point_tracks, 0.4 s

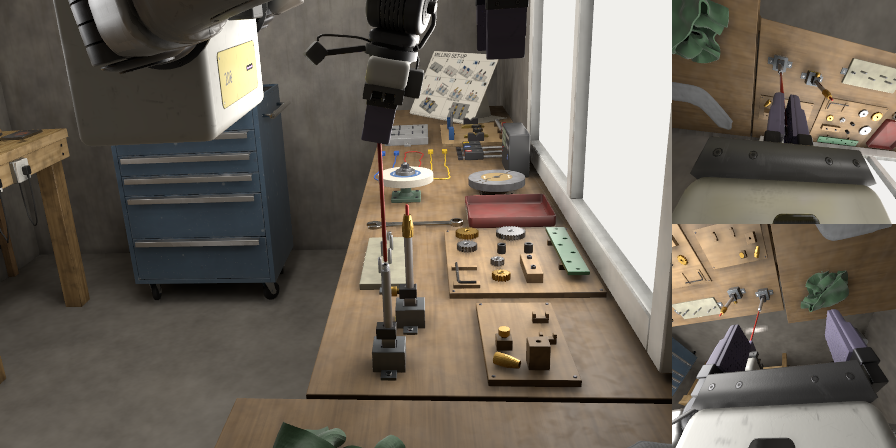R 182 -201 746, 7 94 33, -10 33 -94, 94. L 56 -126 927, -15 93 34, 10 -33 94, 5. Camera 555, -7 -94 -33
0: (499.7, -75.4, 0.707)
1: (492.4, 38.2, 0.799)
2: (505.2, 46.5, 0.693)
10: (391.7, 43.2, 0.886)
11: (376.2, 129.8, 0.939)
12: (375.4, 133.5, 0.915)

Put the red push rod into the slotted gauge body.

0: (499.8, -75.6, 0.707)
1: (492.4, 37.9, 0.800)
2: (505.2, 46.3, 0.693)
10: (392.0, 50.8, 0.889)
11: (376.5, 137.0, 0.940)
12: (375.9, 140.2, 0.921)
